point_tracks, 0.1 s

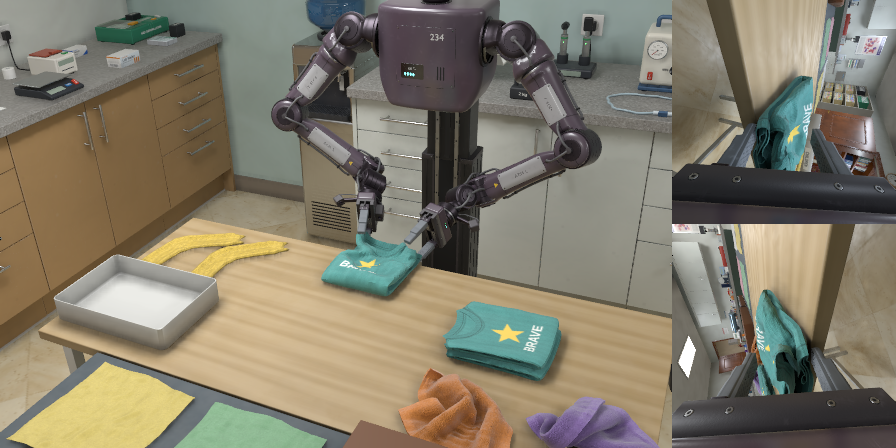R 71 40 1916, -14 75 -65, 11 66 74, 66. L 196 65 1854, -65 64 -40, -29 -70 -65, 66. Base. Camera 985, -5 -88 -47
0: (367.3, 204.9, 1.994)
1: (360.8, 227.5, 1.885)
2: (363.4, 248.7, 1.948)
10: (440.5, 218.5, 1.902)
11: (408.4, 237.0, 1.826)
12: (416.0, 260.1, 1.882)
base: (0.000, 0.000, 0.000)

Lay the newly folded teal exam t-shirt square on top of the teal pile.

0: (367.2, 202.9, 1.991)
1: (360.7, 225.8, 1.881)
2: (363.3, 246.9, 1.945)
10: (440.5, 216.6, 1.900)
11: (408.4, 235.1, 1.824)
12: (416.0, 258.2, 1.880)
